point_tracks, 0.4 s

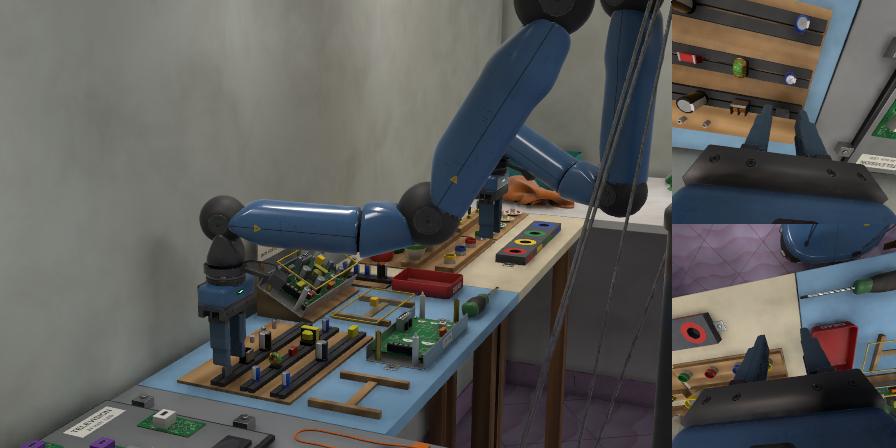R 326 12 2128, 1 97 24, -42 22 -88, 45. L -173 209 1624, 1 97 24, -44 22 -87, 34. Base. Camera 650, -1 -97 -24
0: (490.8, 172.8, 2.099)
1: (493.3, 225.0, 2.157)
2: (484.5, 232.0, 2.099)
10: (225.2, 281.3, 1.595)
11: (219.1, 357.9, 1.601)
12: (236.8, 346.8, 1.647)
base: (0.000, 0.000, 0.000)

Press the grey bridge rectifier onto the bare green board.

0: (490.7, 172.8, 2.099)
1: (493.3, 225.0, 2.157)
2: (484.4, 232.0, 2.099)
10: (225.6, 289.7, 1.599)
11: (219.5, 366.0, 1.605)
12: (237.1, 354.7, 1.652)
